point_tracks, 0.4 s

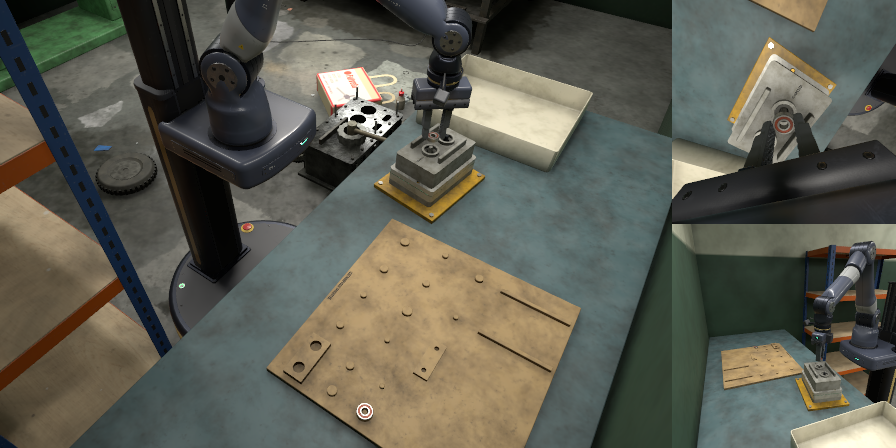R 213 -200 1066, -1 69 73, -100 5 -6, 27. Base. Camera 811, 0 -68 -73
0: (441.9, 81.7, 0.979)
1: (443.4, 130.7, 1.068)
2: (422.2, 131.6, 1.065)
base: (0.000, 0.000, 0.000)

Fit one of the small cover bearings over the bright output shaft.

0: (440.6, 87.8, 0.991)
1: (436.2, 135.8, 1.079)
2: (427.3, 136.3, 1.078)
